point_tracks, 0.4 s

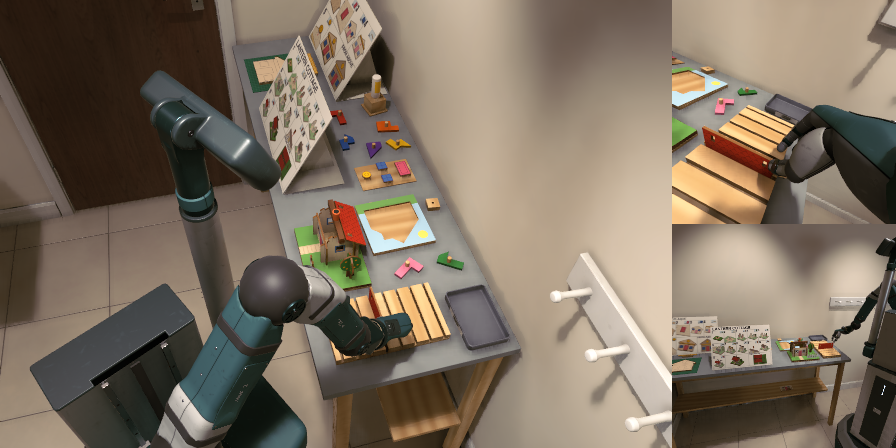R 122 243 1365, -7 29 96, 97 -20 13, 7, tips 15 31 124, 15 62 125, 6 44 74. Base. Camera 2072, 1 -65 -76
0: (396.4, 321.0, 1.250)
1: (381.8, 328.8, 1.363)
2: (392.9, 326.3, 1.366)
3: (0.015, 0.031, 0.124)
4: (0.015, 0.062, 0.125)
5: (0.006, 0.044, 0.074)
base: (0.000, 0.000, 0.000)

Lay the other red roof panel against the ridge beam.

0: (395.9, 322.5, 1.256)
1: (381.4, 330.3, 1.368)
2: (392.4, 327.7, 1.372)
base: (0.000, 0.000, 0.001)
